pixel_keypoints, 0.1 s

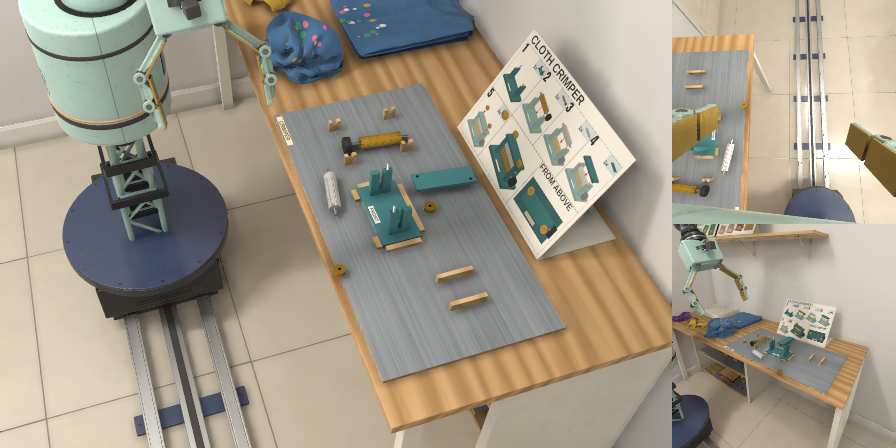R -208 -189 1417, 18 87 46, -97 22 -4, 176. Base. Camera 1385, 2 -63 -78

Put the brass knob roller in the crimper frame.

R389233523458314526348345524 B500500500
